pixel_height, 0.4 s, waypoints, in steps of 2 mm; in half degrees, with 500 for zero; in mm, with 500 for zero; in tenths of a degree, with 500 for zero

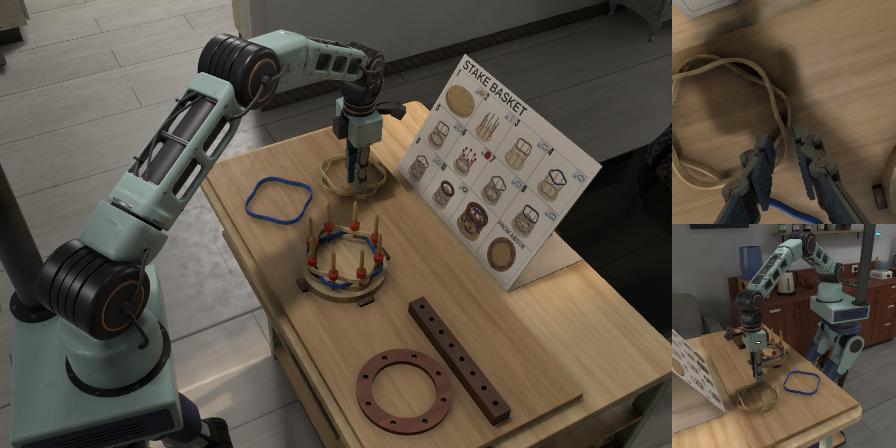R 47 968 1123, -1 100 1, 42 1 -91, 21. Base. Camera 1874, 0 70 71, 100 0 0

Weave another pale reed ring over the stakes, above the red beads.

R355185442500499500500 B500500500
